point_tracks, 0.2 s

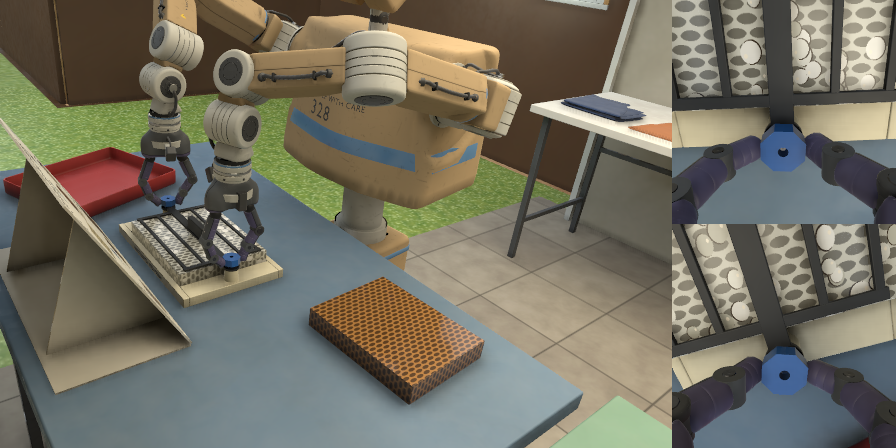R -340 -52 1157, -9 89 45, -94 8 -34, 24, tips 0 -20 146, 0 20 146. L -179 55 977, -9 89 45, 79 -22 58, 24, tips 0 20 146, 0 -21 146. Base. Camera 570, 9 -89 -45
0: (164.5, 141.0, 1.103)
1: (178.4, 196.6, 1.165)
2: (155.9, 198.0, 1.150)
3: (0.000, -0.020, 0.146)
4: (0.000, 0.020, 0.146)
10: (231.3, 191.5, 0.923)
11: (242.1, 252.2, 0.990)
12: (219.1, 258.6, 0.965)
13: (0.000, 0.020, 0.146)
14: (0.000, -0.021, 0.146)
base: (0.000, 0.000, 0.000)

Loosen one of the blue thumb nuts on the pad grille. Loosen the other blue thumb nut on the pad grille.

0: (164.3, 140.2, 1.102)
1: (180.2, 196.4, 1.163)
2: (153.7, 196.8, 1.150)
3: (0.000, -0.025, 0.146)
4: (0.000, 0.025, 0.146)
10: (231.4, 190.4, 0.922)
11: (244.7, 251.5, 0.989)
12: (216.9, 257.2, 0.964)
13: (0.000, 0.024, 0.146)
14: (0.000, -0.025, 0.146)
